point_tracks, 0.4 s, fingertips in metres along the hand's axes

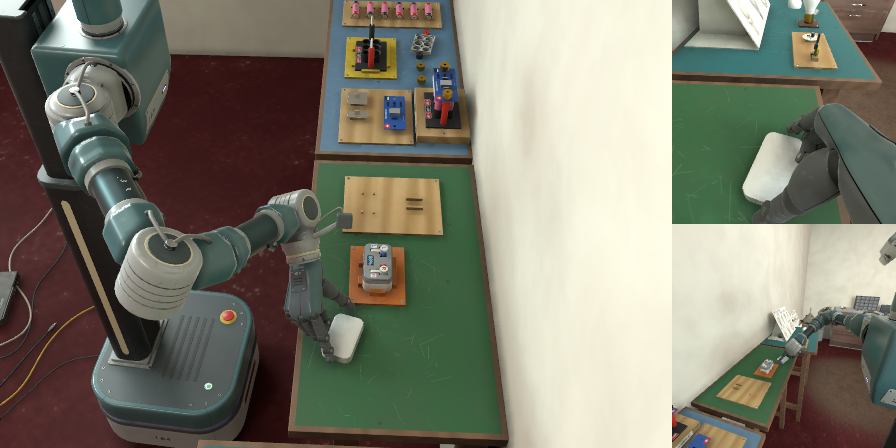R 6 186 1222, 52 70 49, -33 69 -64, 68, tips 15 -11 123, 15 101 125, 6 44 74, -10 40 66, -21 39 60. Base. Camera 1049, 0 -68 -74
0: (300.9, 284.6, 1.163)
1: (346.4, 310.7, 1.250)
2: (329.7, 350.7, 1.194)
3 thumb: (0.015, -0.011, 0.123)
4 index: (0.015, 0.101, 0.125)
5 middle: (0.006, 0.044, 0.074)
6 ring: (-0.010, 0.040, 0.066)
7 little: (-0.021, 0.039, 0.060)
base: (0.000, 0.000, 0.000)

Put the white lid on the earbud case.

0: (303.5, 288.6, 1.169)
1: (348.6, 314.1, 1.256)
2: (332.2, 354.2, 1.199)
3 thumb: (0.015, -0.011, 0.124)
4 index: (0.015, 0.104, 0.124)
